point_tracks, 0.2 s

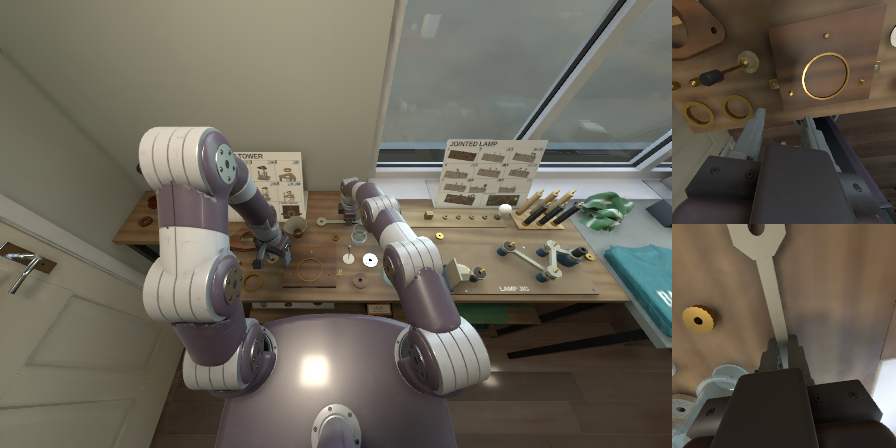R 56 -12 999, 1 54 84, 0 -84 54, 15. L -189 112 743, 0 59 81, 94 28 -20, 50. Base. Head 0 54. Camera 821, 0 -58 -81
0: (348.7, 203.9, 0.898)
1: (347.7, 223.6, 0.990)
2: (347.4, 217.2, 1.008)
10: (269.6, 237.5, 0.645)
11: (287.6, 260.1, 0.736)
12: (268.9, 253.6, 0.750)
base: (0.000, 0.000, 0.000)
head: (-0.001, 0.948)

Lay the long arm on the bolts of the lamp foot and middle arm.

0: (349.0, 199.4, 0.877)
1: (347.8, 218.5, 0.973)
2: (347.7, 214.6, 0.984)
10: (269.7, 237.5, 0.645)
11: (287.6, 260.1, 0.736)
12: (268.8, 253.5, 0.750)
